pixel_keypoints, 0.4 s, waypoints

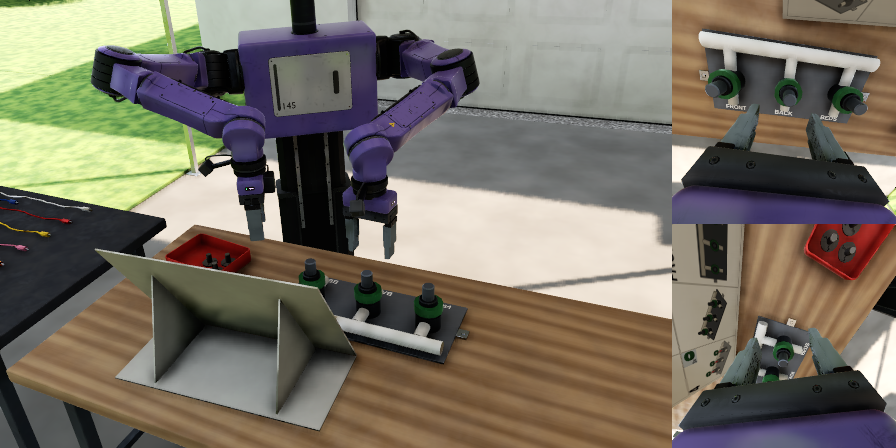R -162 3 1262, 6 87 49, -7 -48 87, 67. L 70 46 1211, 5 87 48, -88 -19 43, 67. Base. Camera 799, -6 -87 -49

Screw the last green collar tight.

R415423500420516501422486501 L561427499542514477582502523 B500500500
